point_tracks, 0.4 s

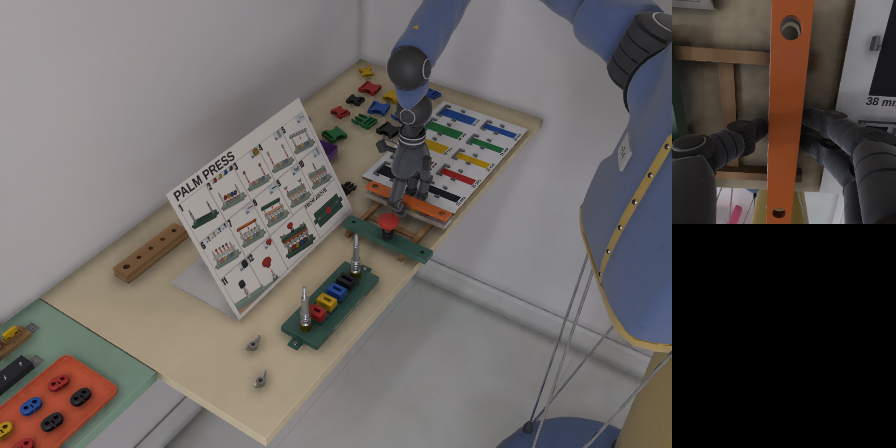R 168 -46 1776, 0 76 65, 57 -54 62, 31, tips 0 -27 176, 15 26 178, -15 26 178. Camera 1156, 0 -76 -65
0: (409.2, 162.3, 1.698)
1: (400.6, 209.3, 1.760)
2: (411.5, 198.0, 1.792)
3: (0.000, -0.027, 0.176)
4: (0.015, 0.026, 0.178)
5: (-0.015, 0.026, 0.178)

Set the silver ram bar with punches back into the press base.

0: (409.2, 162.0, 1.697)
1: (402.8, 206.7, 1.766)
2: (409.5, 199.9, 1.785)
3: (0.000, 0.000, 0.165)
4: (0.015, 0.003, 0.170)
5: (-0.015, 0.004, 0.170)
